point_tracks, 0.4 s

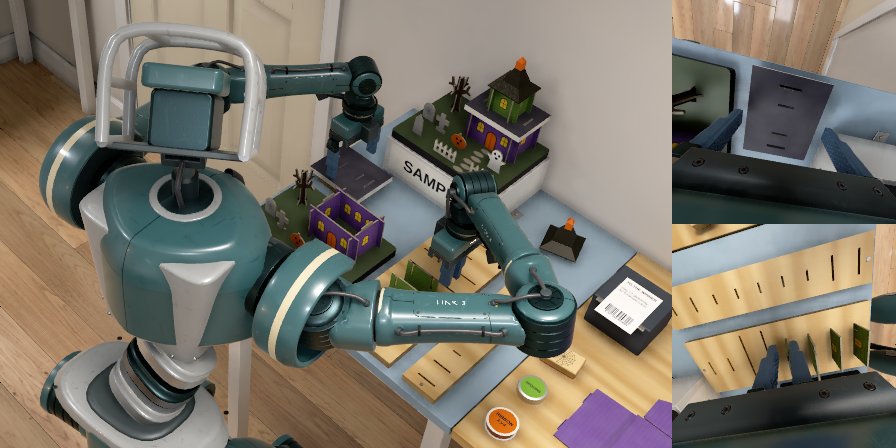R 203 91 1671, -10 70 71, -69 47 -55, 16. L 33 -133 1936, -9 71 70, 69 -46 56, 110. Base. Camera 1320, 9 -70 -71
0: (462.2, 227.2, 1.586)
1: (455.7, 269.1, 1.681)
2: (442.8, 279.3, 1.661)
10: (357.4, 112.1, 1.852)
11: (372.0, 145.2, 1.973)
12: (329.2, 171.9, 1.900)
base: (0.000, 0.000, 0.000)

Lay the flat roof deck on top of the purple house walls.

10: (357.0, 113.7, 1.854)
11: (372.0, 146.3, 1.975)
12: (329.3, 173.6, 1.902)
